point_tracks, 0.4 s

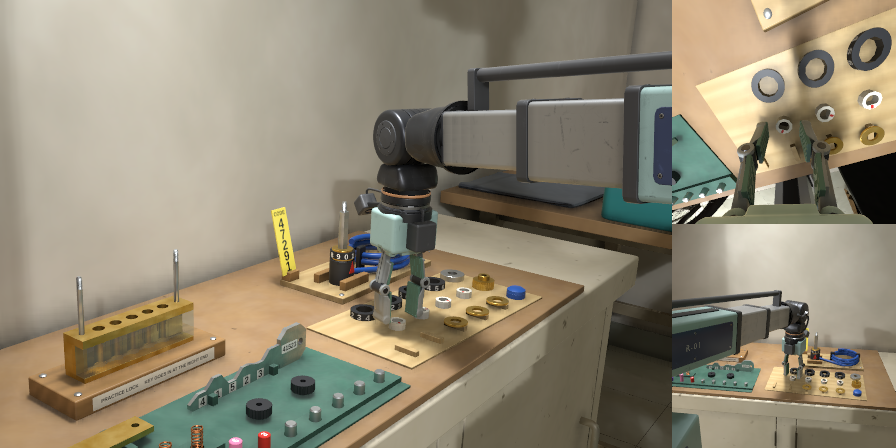R 83 111 1042, -4 96 27, 84 -11 53, 40. Base. Camera 412, 4 -96 -27
0: (403.2, 219.1, 1.010)
1: (379.1, 310.5, 1.026)
2: (415.3, 302.9, 1.058)
base: (0.000, 0.000, 0.000)

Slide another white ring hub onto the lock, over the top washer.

0: (402.5, 227.1, 1.013)
1: (378.4, 318.1, 1.029)
2: (414.6, 310.3, 1.061)
